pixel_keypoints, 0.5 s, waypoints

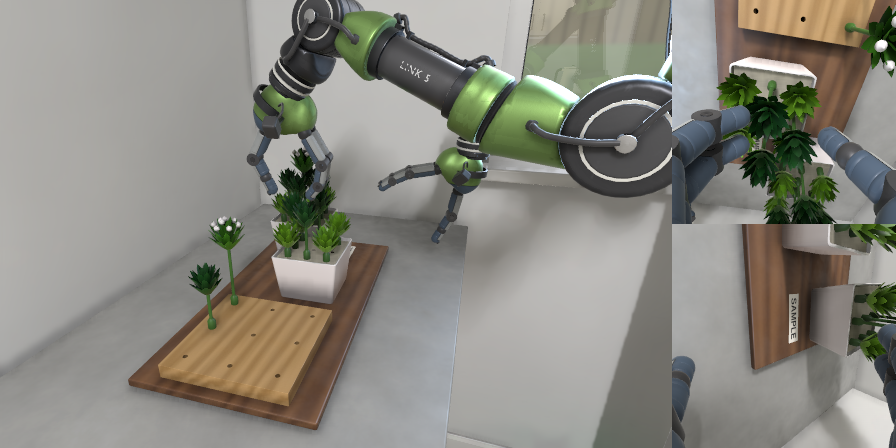R 147 -27 796, -69 63 36, -71 -69 -15, 126, tips 0 -75 146, 12 74 147, -12 74 147. L -67 -58 636, 4 87 49, -98 -8 21, 49, tips 0 33 146, 12 -32 146, -12 -32 146. Base. Camera 1216, 0 -93 -37

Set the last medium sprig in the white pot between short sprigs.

R623414501600516500549439501i500500500m500500500 L351373342342502350395503365t500501500i500500500m500499500 B500500500
